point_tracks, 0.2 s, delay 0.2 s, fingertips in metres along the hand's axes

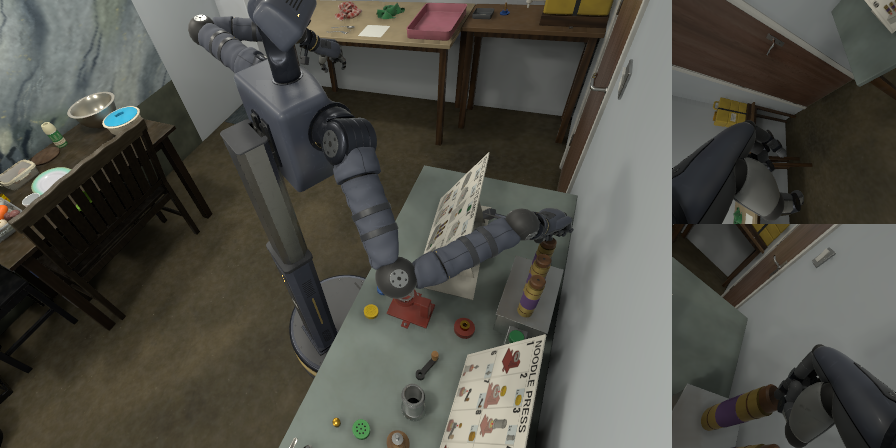R 575 37 1045, 49 61 63, 63 -74 23, 0, tips 21 44 80, 17 49 125, 6 44 74, -10 40 66, -22 38 60. L -6 -602 1503, 14 28 95, -99 12 11, 32, tips 15 -15 124, 15 -79 126, 6 -43 74, -10 -41 66, -22 -39 59. Base. Camera 1963, -15 -65 -74
0: (542.1, 208.8, 0.970)
1: (547.1, 239.7, 1.043)
2: (550.8, 234.1, 1.047)
3 thumb: (0.021, 0.044, 0.080)
4 index: (0.017, 0.049, 0.125)
5 middle: (0.006, 0.044, 0.074)
6 ring: (-0.010, 0.040, 0.066)
7 little: (-0.022, 0.038, 0.060)
10: (328.7, 45.1, 1.389)
11: (326.8, 68.3, 1.506)
12: (340.0, 66.2, 1.501)
13 thumb: (0.015, -0.015, 0.124)
14 index: (0.015, -0.079, 0.126)
15 middle: (0.006, -0.043, 0.074)
16 ring: (-0.010, -0.041, 0.066)
17 little: (-0.022, -0.039, 0.059)
base: (0.000, 0.000, 0.000)

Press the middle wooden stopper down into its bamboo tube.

0: (540.1, 218.7, 0.926)
1: (545.0, 250.6, 0.999)
2: (548.9, 244.7, 1.004)
4 index: (0.017, 0.048, 0.125)
5 middle: (0.006, 0.043, 0.074)
10: (329.5, 44.9, 1.388)
11: (327.5, 68.1, 1.505)
12: (340.6, 66.0, 1.499)
13 thumb: (0.016, -0.015, 0.124)
15 middle: (0.006, -0.043, 0.073)
17 little: (-0.022, -0.039, 0.060)
